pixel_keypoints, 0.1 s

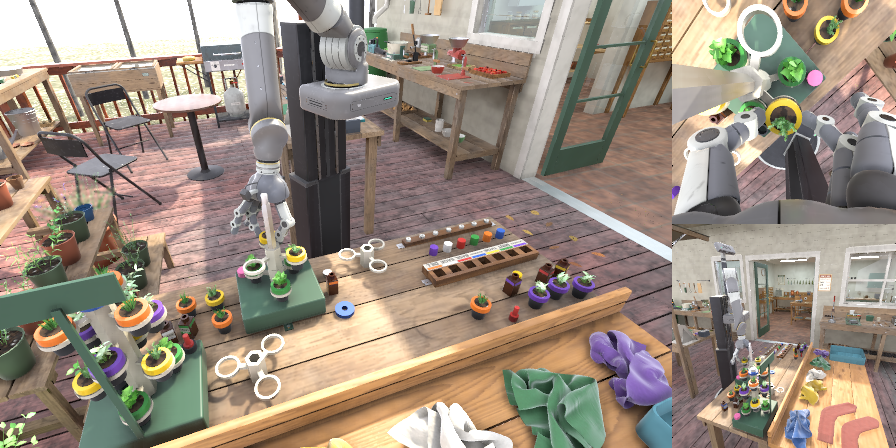R -188 26 961, -8 92 39, -87 -25 42, 45, tips 0 -36 176, 30 95 176, 0 32 178, -30 102 174. Base. Camera 1520, -2 -83 -55

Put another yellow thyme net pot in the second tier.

R432453502440518504424510500t500499500i500500500m500501500r500501500 B500500500
